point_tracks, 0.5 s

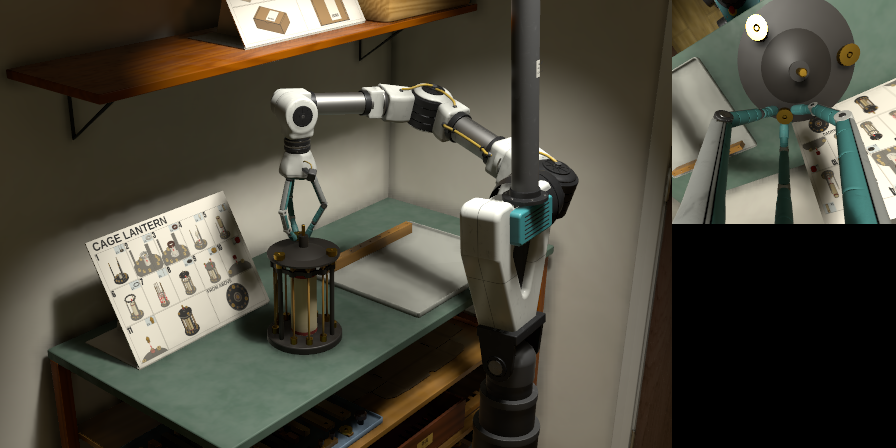R -85 22 2216, 0 92 39, -100 -3 9, 22, tips 0 -16 200, 16 9 200, -15 9 200. Base. Camera 1108, 0 -92 -38
0: (297.2, 184.0, 2.170)
1: (307.3, 232.9, 2.214)
2: (289.2, 232.3, 2.218)
3: (0.000, -0.016, 0.200)
4: (0.016, 0.009, 0.200)
5: (-0.015, 0.009, 0.200)
base: (0.000, 0.000, 0.000)

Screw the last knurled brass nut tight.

0: (297.1, 183.9, 2.170)
1: (298.9, 234.6, 2.205)
2: (297.3, 230.7, 2.227)
3: (0.000, -0.006, 0.195)
4: (0.000, 0.001, 0.195)
5: (0.000, 0.000, 0.194)
